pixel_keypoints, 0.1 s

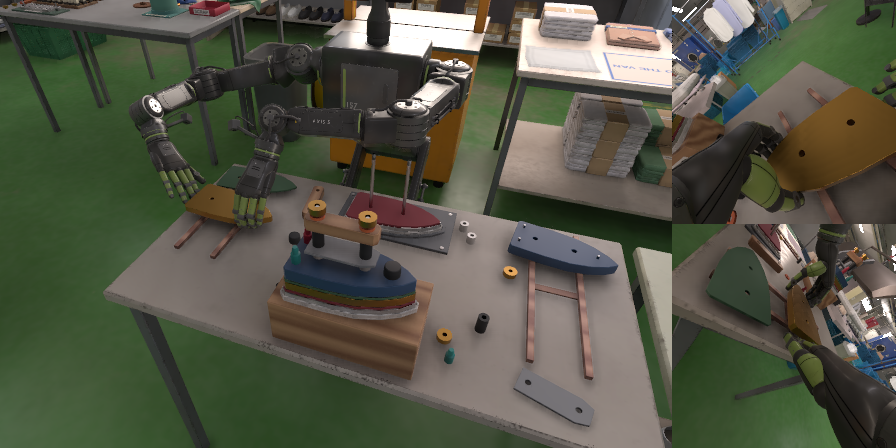R -422 -84 1153, -9 88 47, 71 38 -59, 28, tips 55 104 75, 24 143 98, 7 151 105, -17 145 97, -40 123 85. L -199 -28 1026, -4 76 65, 39 -59 71, 68, tips 15 -5 125, 21 -90 125, 3 -86 125, -13 -83 122, -28 -85 109. Base. Camera 667, 0 -77 -64

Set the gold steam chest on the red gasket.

R339386497337445499348456495t500500500i504506491m497501500r500500500l500500500 L411415497423465492407492503t504487500i500512500m500502500r500500500l500500500 B500500500
